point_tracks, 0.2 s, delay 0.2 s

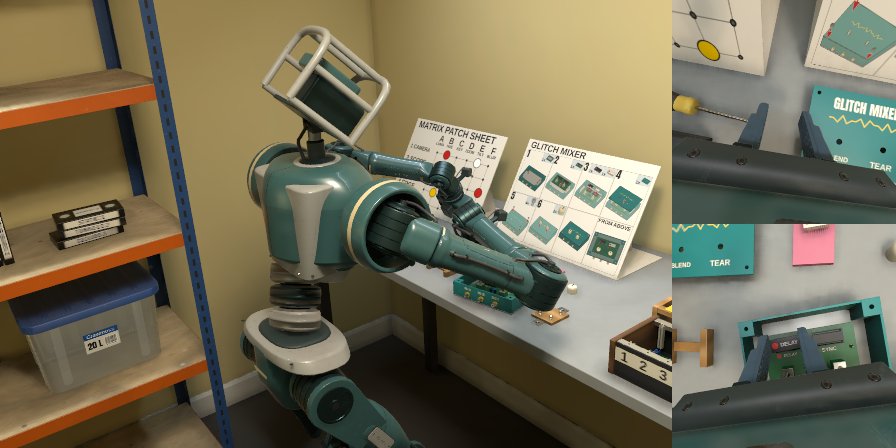R 392 120 1725, 40 65 64, 72 21 -67, 35. L 383 -2 2000, 45 63 63, 55 37 -75, 40. Base. Camera 828, -9 -93 -37
0: (477.9, 240.2, 1.648)
1: (481.4, 267.7, 1.744)
2: (500.3, 273.3, 1.707)
10: (452.3, 195.4, 1.924)
11: (473.5, 226.2, 1.978)
12: (459.4, 218.7, 2.022)
base: (0.000, 0.000, 0.000)

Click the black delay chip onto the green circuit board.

0: (478.1, 242.9, 1.649)
1: (488.3, 272.1, 1.732)
2: (495.1, 274.3, 1.718)
10: (452.4, 195.4, 1.924)
11: (473.5, 226.2, 1.977)
12: (459.4, 218.7, 2.022)
